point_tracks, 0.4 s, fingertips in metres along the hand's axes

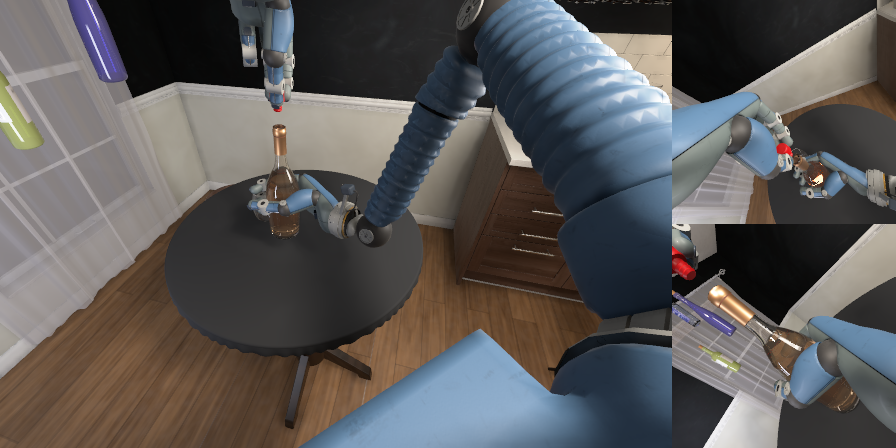R -203 -64 759, -99 12 -1, -8 -63 77, 19, tips 27 51 195, 37 107 197, 8 84 197, -22 96 193. L -120 -268 596, -7 77 63, 9 64 -77, 18, tips 26 -55 197, 42 -98 199, 11 -100 199, -19 -69 90. Camera 615, 0 -77 -64
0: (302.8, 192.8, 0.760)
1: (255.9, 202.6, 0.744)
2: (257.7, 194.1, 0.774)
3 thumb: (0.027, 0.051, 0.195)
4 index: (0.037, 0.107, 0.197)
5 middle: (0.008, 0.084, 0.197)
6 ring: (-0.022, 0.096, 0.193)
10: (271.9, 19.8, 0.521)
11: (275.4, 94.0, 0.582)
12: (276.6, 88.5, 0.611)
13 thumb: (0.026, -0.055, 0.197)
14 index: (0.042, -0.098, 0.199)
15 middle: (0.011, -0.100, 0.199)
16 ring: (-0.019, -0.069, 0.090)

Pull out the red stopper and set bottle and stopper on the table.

0: (305.3, 191.8, 0.756)
1: (258.8, 201.1, 0.747)
2: (259.9, 195.7, 0.766)
3 thumb: (0.031, 0.072, 0.189)
4 index: (0.037, 0.099, 0.196)
5 middle: (0.008, 0.079, 0.195)
6 ring: (-0.022, 0.095, 0.193)
10: (266.3, 22.2, 0.518)
11: (270.7, 95.3, 0.585)
12: (271.6, 91.9, 0.603)
13 thumb: (0.029, -0.084, 0.186)
14 index: (0.039, -0.083, 0.194)
15 middle: (0.010, -0.084, 0.193)
16 ring: (-0.019, -0.068, 0.091)
